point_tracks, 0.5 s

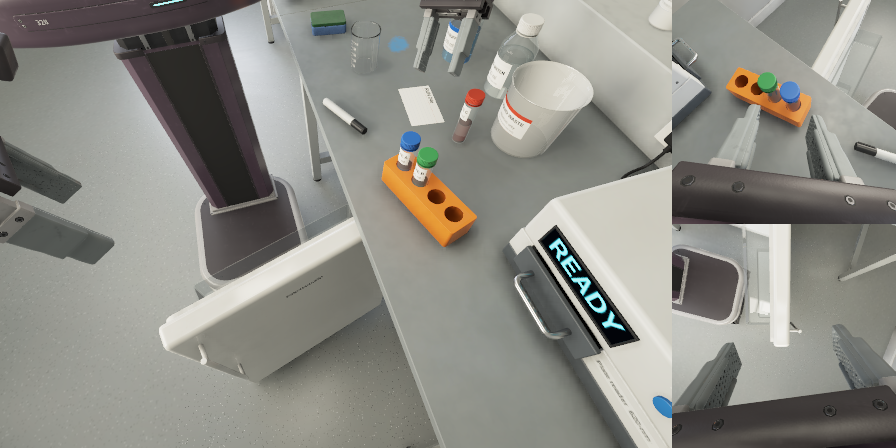R -260 -8 333, 29 39 88, 66 58 -47, 94. L 162 -253 529, -23 93 30, -76 -36 54, 48. Camera 1344, -2 -50 -87
0: (-96.6, 142.3, 0.228)
1: (58.7, 184.6, 0.360)
2: (92.4, 249.9, 0.306)
10: (462.9, -23.5, 0.493)
11: (417.7, 61.3, 0.548)
12: (457.9, 65.8, 0.511)

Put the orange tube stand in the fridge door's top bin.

0: (-163.5, 164.7, 0.219)
1: (25.7, 199.0, 0.351)
2: (42.2, 276.2, 0.294)
10: (489.0, 21.9, 0.453)
11: (436.7, 97.0, 0.547)
12: (445.7, 110.6, 0.510)
